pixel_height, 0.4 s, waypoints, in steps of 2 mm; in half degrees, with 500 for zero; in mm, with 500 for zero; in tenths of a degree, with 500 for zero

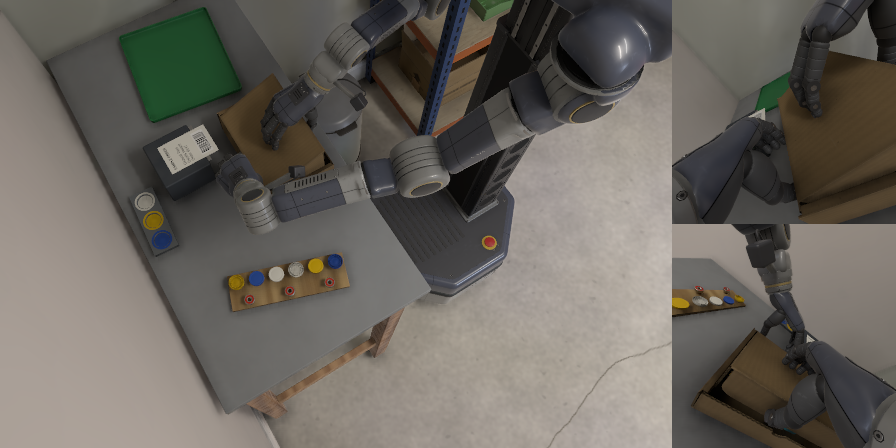R -100 1118 637, -13 99 -8, -84 -15 -51, 73, tips 15 5 125, 21 93 125, 4 94 125, -13 91 122, -28 93 108. L -195 1167 557, 2 97 25, 58 19 -79, 60, tips 15 -9 124, 21 -85 126, 4 -84 125, -12 -85 121, -28 -87 109. Base. Camera 2026, -1 93 36, 100 1 0

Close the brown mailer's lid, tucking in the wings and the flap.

R297134450501500499523t500483498i500513499m500518499r500514500l500510495 L249178430500500500501t502501500i500500500m500500500r500500500l500500500 B500500500
